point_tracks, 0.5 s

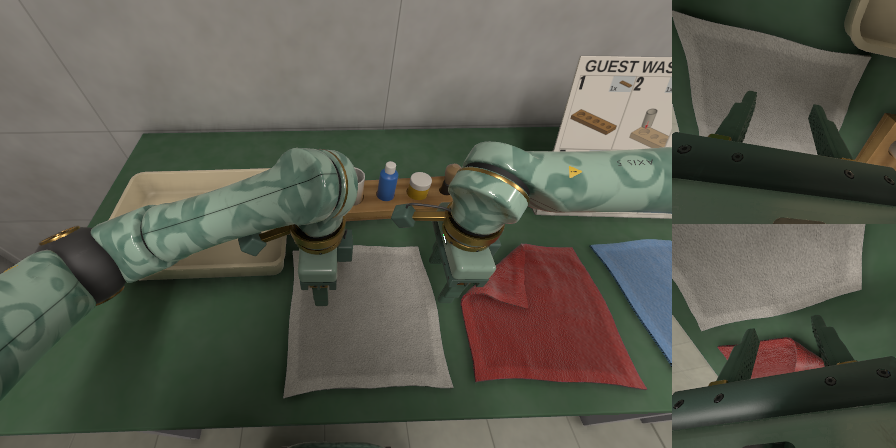R 170 85 491, 0 62 79, 0 -79 62, 60. L -23 89 489, 0 62 78, 0 -78 62, 60. Base. Head 0 52. Camera 1332, 0 -62 -79
0: (465.4, 231.4, 0.397)
1: (446.1, 298.9, 0.467)
2: (435.3, 254.6, 0.516)
10: (317.5, 233.9, 0.395)
11: (321.5, 257.0, 0.514)
12: (320.3, 301.8, 0.464)
base: (0.000, 0.000, 0.000)
head: (0.000, 0.908)

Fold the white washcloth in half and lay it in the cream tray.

0: (466.3, 231.3, 0.398)
1: (446.7, 298.8, 0.467)
2: (435.8, 254.5, 0.517)
10: (318.4, 233.9, 0.396)
11: (322.1, 257.0, 0.515)
12: (320.9, 301.8, 0.464)
base: (-0.014, 0.018, 0.049)
head: (-0.002, 0.908)
